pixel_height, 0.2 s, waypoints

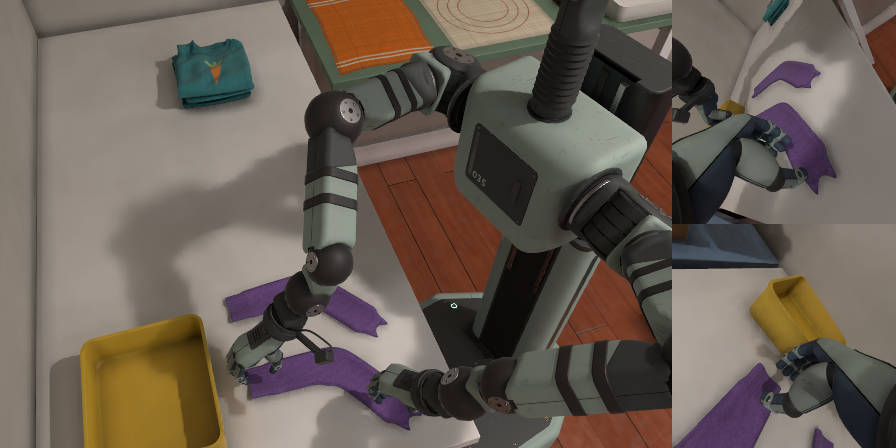R -130 958 479, 0 100 1, -94 0 -33, 34, tips 13 16 104, 18 63 105, 3 63 105, -11 64 102. L 103 955 432, -1 100 0, 78 1 -63, 35, tips 13 -16 105, 18 -63 105, 3 -63 105, -11 -64 102. Base. Camera 1001, 0 76 64, 100 0 0

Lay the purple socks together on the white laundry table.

R257372044500500500500t500500500i500500500m500500500r500500500 L398397047500500500501t500500500i500500501m500500501r500500500 B500500500
